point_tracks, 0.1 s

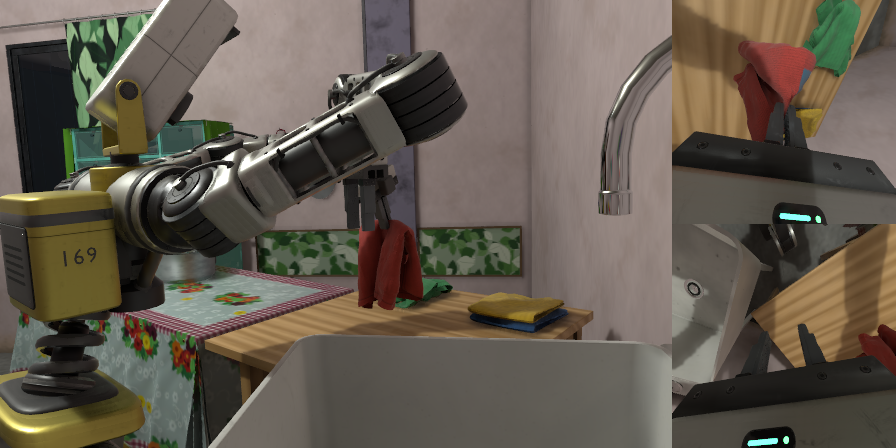R 40 -2 899, 5 99 11, -46 -8 89, 39. L 114 -3 1248, 30 87 38, 62 -48 62, 4. Base. Camera 400, -5 -99 -12
0: (356.2, 148.2, 0.886)
1: (368.6, 222.8, 0.873)
2: (350.9, 220.2, 0.925)
10: (370.3, 173.9, 1.202)
11: (387.6, 219.0, 1.255)
12: (381.7, 224.0, 1.240)
base: (0.000, 0.000, 0.000)

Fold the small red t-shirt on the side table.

10: (370.2, 173.7, 1.201)
11: (387.1, 219.2, 1.254)
12: (382.0, 223.6, 1.241)
